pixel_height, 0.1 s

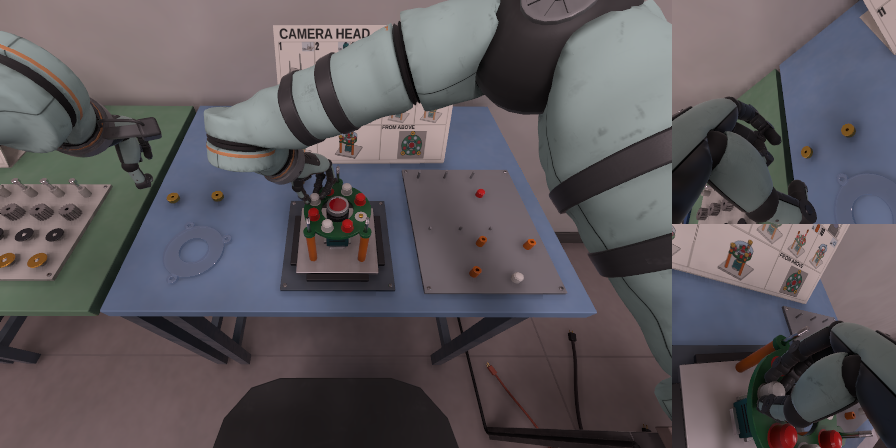R -38 385 335, 2 100 -2, 77 0 63, 11, tips 13 24 105, 20 47 105, 5 49 105. L -283 305 315, 1 100 0, 35 0 -94, 25, tips 13 -13 91, 13 -66 91, 5 -36 63. Base. Head 0 48. Camera 508, 0 82 58, 100 0 0

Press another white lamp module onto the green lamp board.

R314195121500500500502t500499500i500501500m500501500 L150169203500500500501t500500500i500500500m500500500 B500500500 E500500
